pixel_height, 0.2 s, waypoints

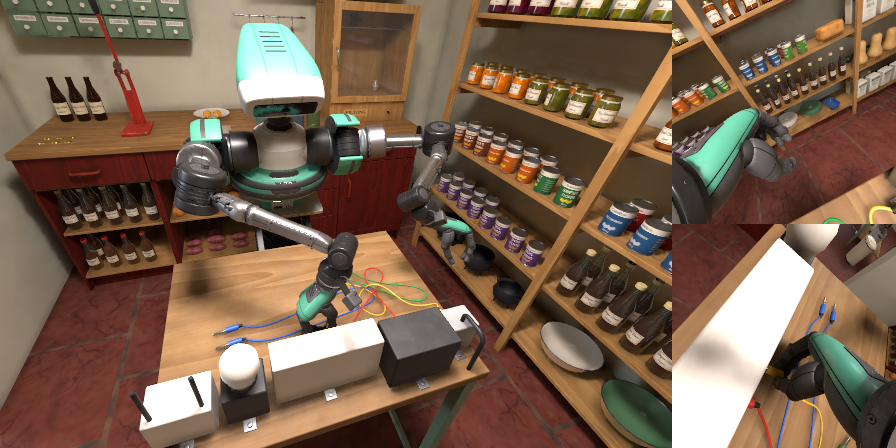R 8 610 438, 33 94 7, -91 34 -23, 7, tips 16 35 124, 24 58 125, 6 57 125, -10 43 56, -22 42 51. L 365 550 638, 25 94 -25, -95 19 -24, 23, tips 15 -27 125, 24 -66 126, 6 -66 125, -10 -40 66, -21 -39 59. Base. Camera 658, 3 58 81, 100 -5 0

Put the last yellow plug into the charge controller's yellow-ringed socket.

R326333048500500500493t501518494i498492497m500492497r499500499l500500500 L457257108500500500501t500500500i500500500m500500500l500500499 B501500500
